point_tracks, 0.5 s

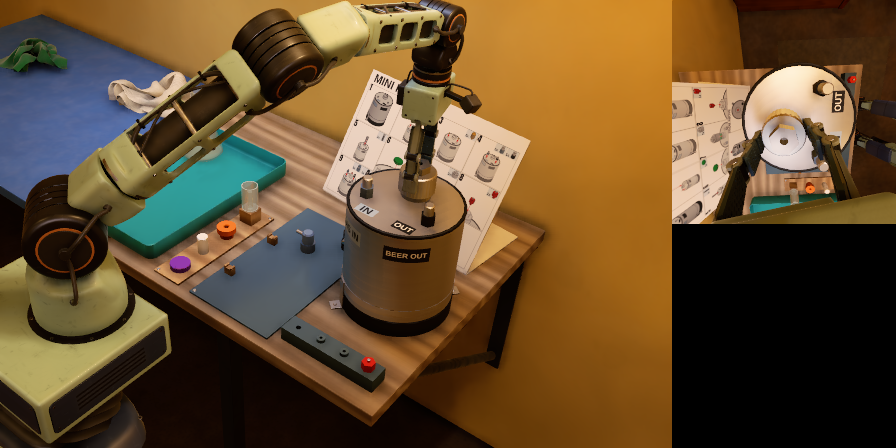R 147 -93 1393, -6 80 59, -41 52 -75, 66. Base. Camera 1813, 5 -80 -60
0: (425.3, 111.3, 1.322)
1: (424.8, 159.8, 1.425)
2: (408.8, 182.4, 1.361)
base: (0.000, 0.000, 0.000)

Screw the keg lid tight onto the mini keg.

0: (424.8, 111.3, 1.320)
1: (436.2, 170.9, 1.394)
2: (397.5, 170.8, 1.388)
